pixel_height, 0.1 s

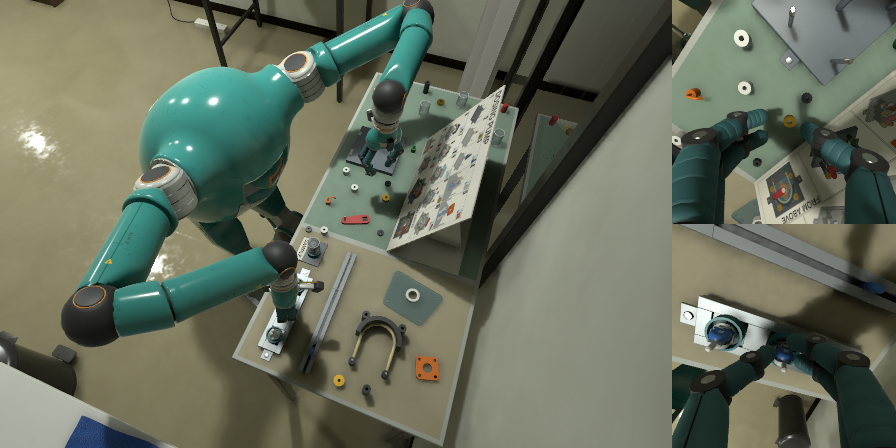R -114 915 317, -2 100 -3, 3 -3 -100, 13, tips 0 -17 146, 12 10 146, -12 17 147. L 114 853 686, 0 100 0, 94 0 35, 30, tips 0 24 145, 12 -23 147, -12 -23 147. Base. Camera 965, 0 86 51, 100 0 0

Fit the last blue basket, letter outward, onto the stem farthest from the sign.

R288304059500500500503t500498500i500505501m500499500 L379164112500500500501t500500500i500500500m500500500 B500500500
